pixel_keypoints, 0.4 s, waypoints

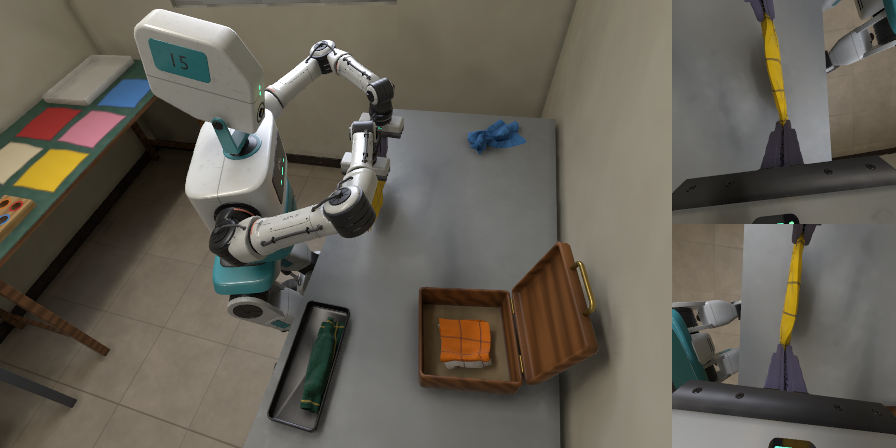R 96 -73 1212, 10 61 79, 95 19 -27, 2. L 151 -212 1312, 11 61 79, -95 -18 27, 2. Base. Camera 1052, -15 -62 -77

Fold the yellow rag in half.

R522433479521474480526475483 L537369482536412482540413484 B500500500
